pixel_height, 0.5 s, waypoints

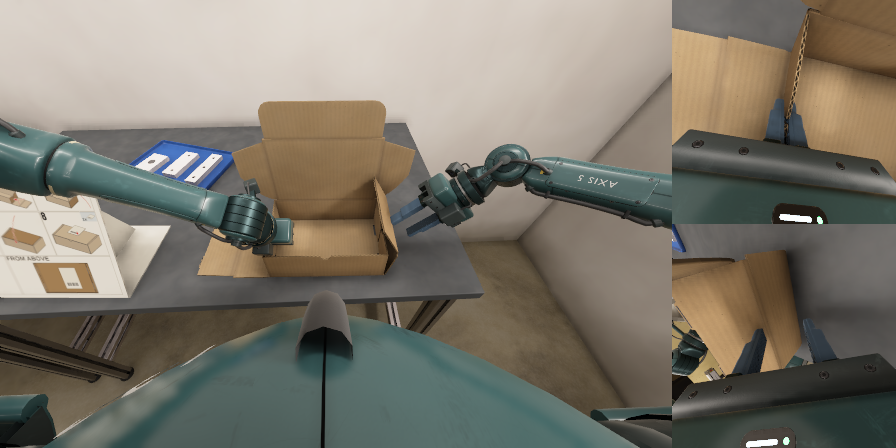R 148 406 344, -69 72 -1, 72 69 2, 50. L -142 465 349, -1 88 47, 100 1 0, 3. Base. Head -2 50. Camera 484, 0 76 65, 100 0 0

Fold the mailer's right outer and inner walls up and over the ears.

R399224077499500499521 L275242006500500502498 B500500500
